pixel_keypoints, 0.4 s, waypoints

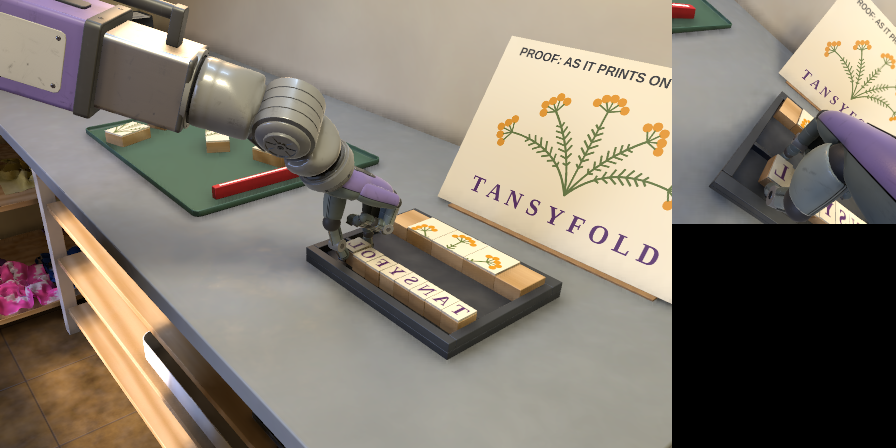R 27 27 833, -1 88 48, 78 -29 55, 9, tips 15 26 122, 15 68 123, 7 32 70, -8 29 64, -17 31 57. Base. Camera 443, 2 -89 -46

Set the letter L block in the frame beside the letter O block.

R523402500511535499530523502t500500500i500501500m500500501r499500500l501500501 B500500500
